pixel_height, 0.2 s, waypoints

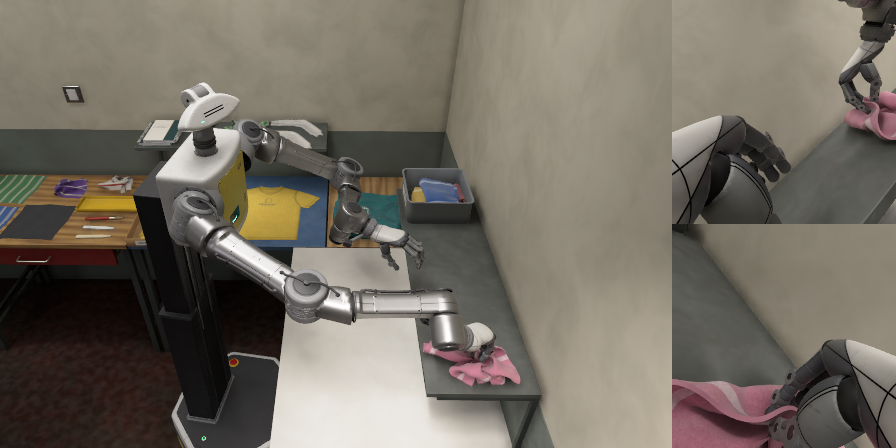R 374 1119 898, 14 98 10, 84 -17 52, 0, tips 18 46 133, 28 57 135, 7 60 136, -11 54 132. L 218 1057 1182, 47 86 -19, -80 50 33, 61, tips 12 -12 134, 25 -90 135, 7 -90 135, -11 -90 131. Base. Camera 1485, 0 61 80, 100 0 0

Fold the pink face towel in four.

R472350375500503499500t503527487i494484493m499489495r500499500 L406264428500500500501t500500500i500500500m500500500r500500500 B500500500
